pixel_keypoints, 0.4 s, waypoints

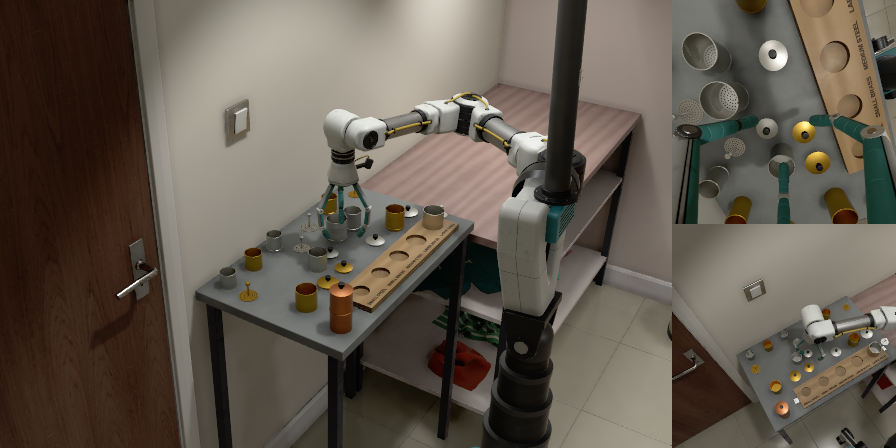R 19 14 2202, 0 86 50, 8 50 -86, 80, tips 0 -47 199, 40 23 200, -41 23 199. Base. Camera 1223, 0 -86 -51

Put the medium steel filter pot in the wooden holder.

R481469490480516488483543491t500500500i500500500m500500500 B500500500
